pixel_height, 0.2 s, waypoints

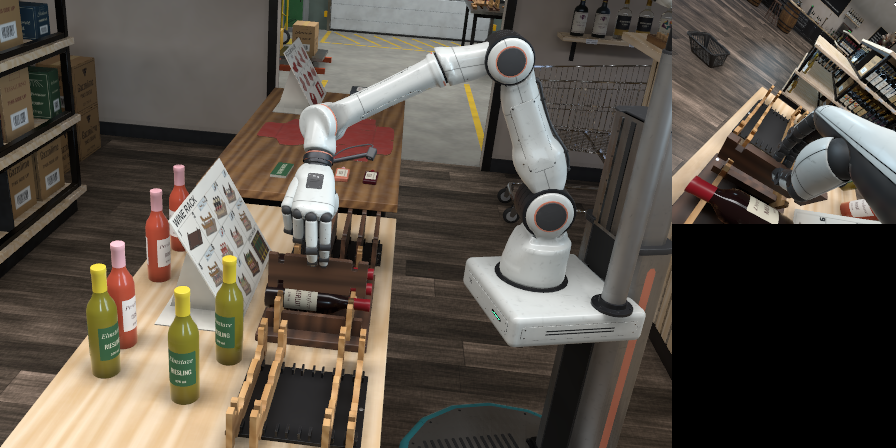R 8 690 1363, 1 100 -2, -12 -2 -99, 5, tips 22 54 176, 33 80 178, 10 81 177, -14 61 79, -31 60 72. Base. Camera 897, 3 41 91, 100 -6 0

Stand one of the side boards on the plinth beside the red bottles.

R317260197498499500495t505537483i496480492m498482491r500500500l501500500 B500500500
